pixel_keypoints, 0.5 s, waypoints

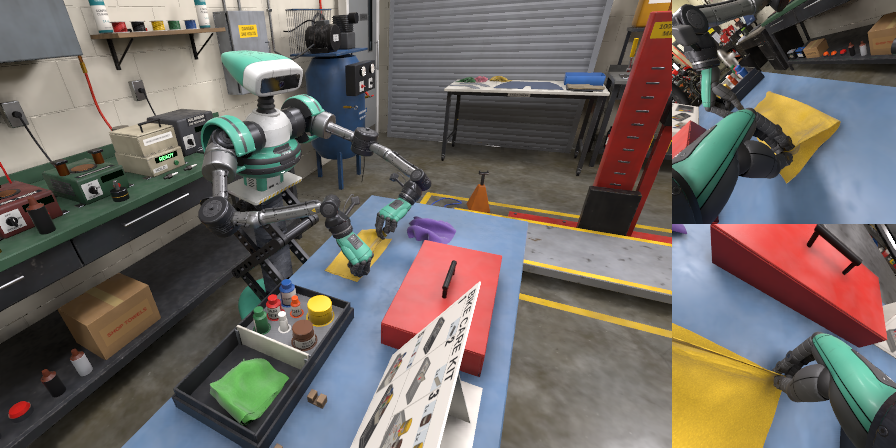R 63 139 1040, -8 77 63, 80 42 -42, 0, tips 17 44 124, 25 54 127, 6 47 122, -10 41 58, -22 41 52. L 161 36 1210, -15 88 45, 79 -17 59, 0, tips 15 -45 123, 24 -54 126, 6 -52 126, -10 -42 57, -22 -41 52. Base. Camera 663, -5 -87 -49

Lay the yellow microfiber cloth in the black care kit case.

R525524497513562504527575491t498479500i499515499m500522503r500499506l501498507 L553466500551511508540515493t501521501i499484499m500482500r500502509l500501506 B500501500
